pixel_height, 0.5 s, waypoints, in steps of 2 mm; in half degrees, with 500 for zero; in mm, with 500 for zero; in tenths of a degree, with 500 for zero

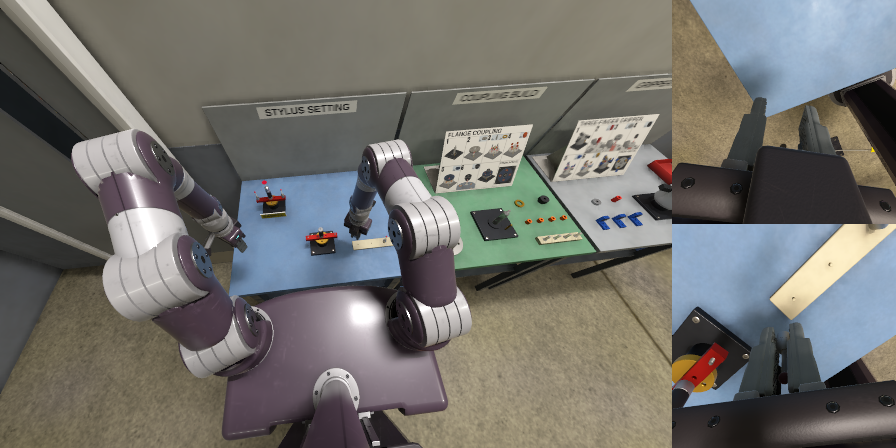R 83 824 428, 1 100 0, 89 -1 -45, 13. L -340 711 328, 0 100 1, 88 1 -47, 34. Base. Camera 1792, 0 86 50, 100 0 0

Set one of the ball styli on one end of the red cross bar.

R320228516500434501487 L237244541500500500500 B500500500
